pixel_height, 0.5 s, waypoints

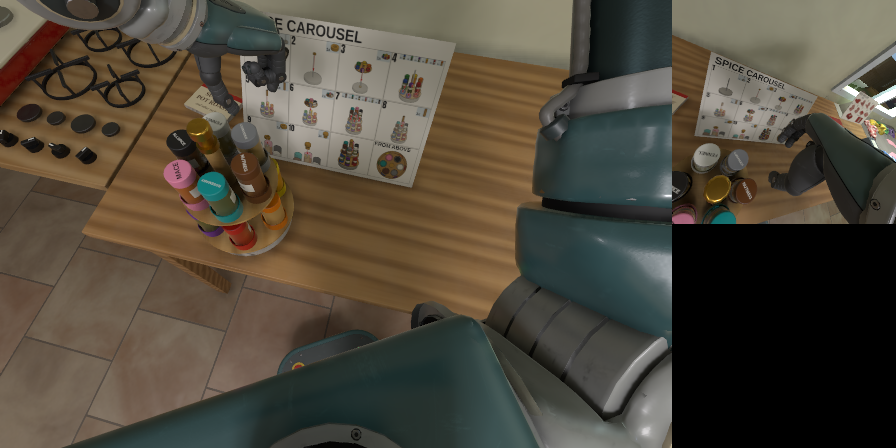R -111 297 320, -2 100 0, 66 2 75, 46, tips 15 16 124, 24 77 125, 7 77 126, -10 40 66, -21 39 59. Base. Head -17 66. Camera 643, 0 91 41, 100 0 0

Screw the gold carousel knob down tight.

R270084352500500499501t500500500i500500500m500500500r500500500l500500500 B500500500 E501500
